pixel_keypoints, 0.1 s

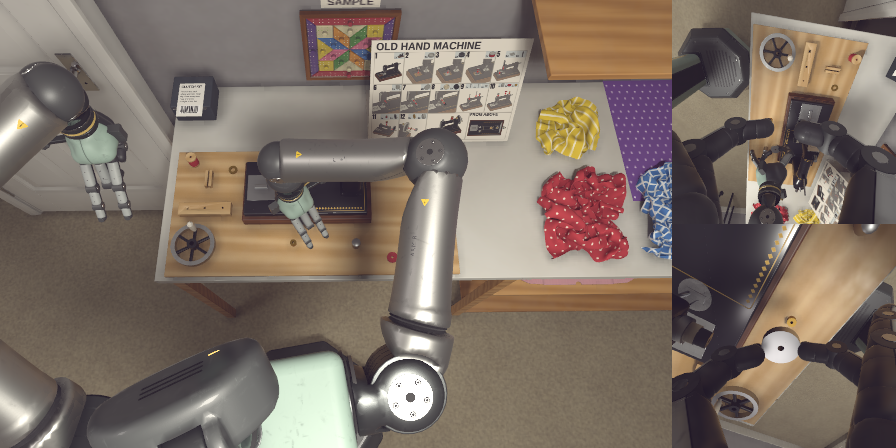R -94 -26 1114, 3 32 95, 60 76 -27, 27, tips 0 -25 129, 23 84 143, 0 19 131, -23 83 143. L -404 -107 852, 0 35 94, -8 -93 35, 16, tips 0 17 129, 23 -103 129, 0 -16 130, -23 -102 129. Base. Camera 1199, -1 -34 -94

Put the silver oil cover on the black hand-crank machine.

R477439472478461474484477476t500508496i500505496m500488494r500498501 L255364500288400501286429499t500500500i500501500m500499500r500500500 B500500500
